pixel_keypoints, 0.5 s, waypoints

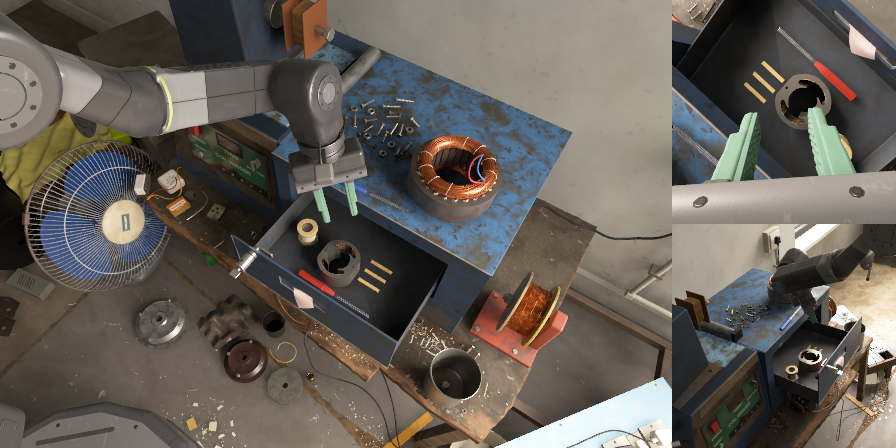R 5 -23 765, 19 71 68, -97 25 1, 36. Camera 1340, 0 -53 -85

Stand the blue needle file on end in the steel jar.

R477359508514438502489461488
